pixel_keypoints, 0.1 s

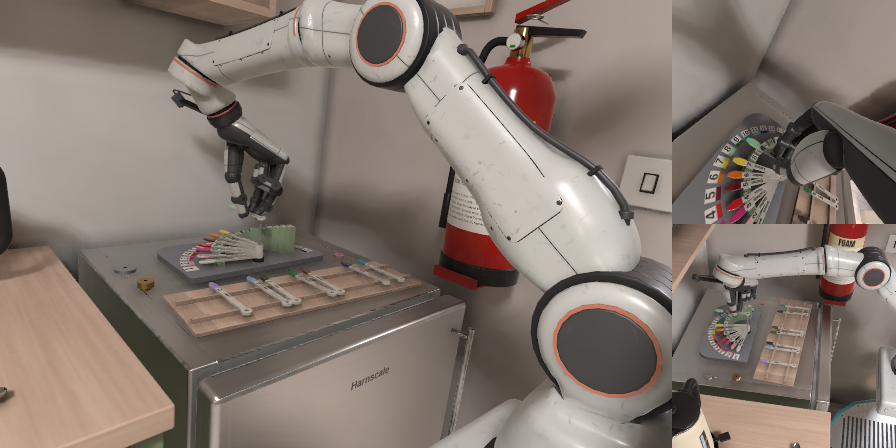R -181 -33 923, -11 96 24, 72 -8 68, 5, tips 21 53 177, 33 79 178, 9 79 178, -14 61 79, -31 59 72. Base. Camera 321, 11 -97 -24

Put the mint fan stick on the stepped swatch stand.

R417391500409476502416476498t501514495i499492497m500493497r499500500l501500500
